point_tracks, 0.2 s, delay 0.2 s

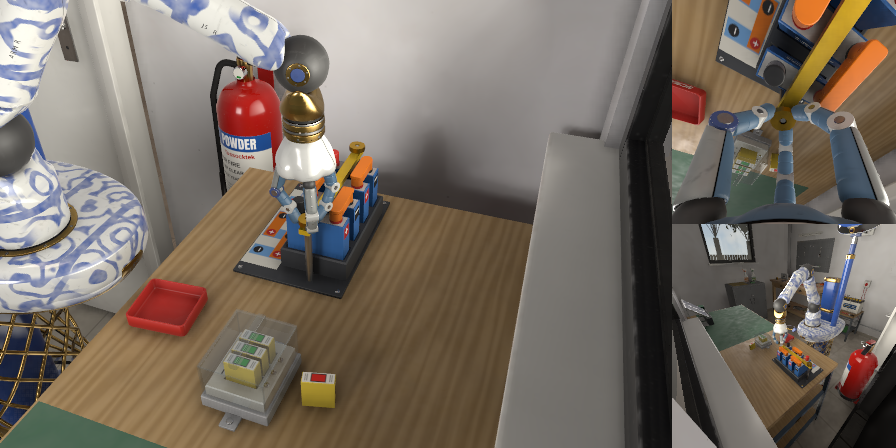R -44 -10 931, 1 79 61, 93 21 -29, 22, tips 0 -20 146, 15 9 145, -15 12 146. Base. Camera 692, 0 -80 -61
0: (304.1, 150.4, 0.858)
1: (295.0, 214.1, 0.937)
2: (319.5, 219.6, 0.925)
3: (0.000, -0.020, 0.146)
4: (0.015, 0.009, 0.145)
5: (-0.015, 0.012, 0.146)
base: (0.000, 0.000, 0.000)

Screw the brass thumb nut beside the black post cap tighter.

0: (304.1, 149.8, 0.858)
1: (299.4, 214.7, 0.934)
2: (315.1, 218.3, 0.926)
3: (0.001, 0.003, 0.133)
4: (-0.008, 0.001, 0.132)
5: (0.001, -0.017, 0.128)
